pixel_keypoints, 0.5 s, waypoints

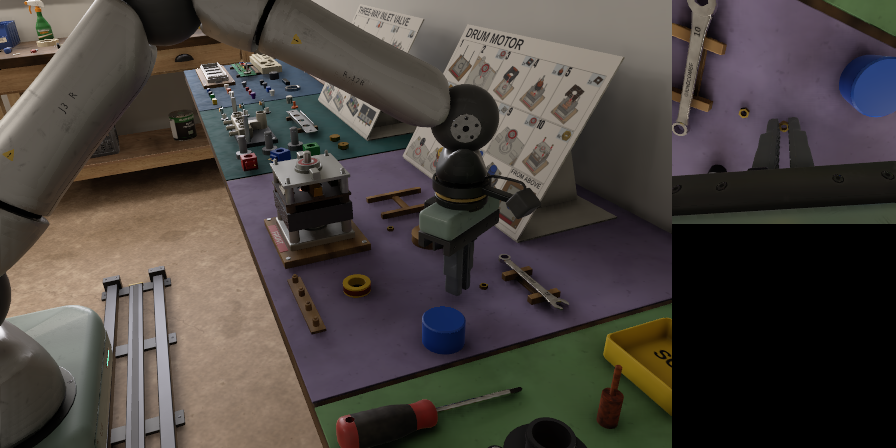R 162 77 733, 7 88 46, -70 37 -60, 9. Camera 442, -7 -89 -46

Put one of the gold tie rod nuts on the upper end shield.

R531310587537429579533437582
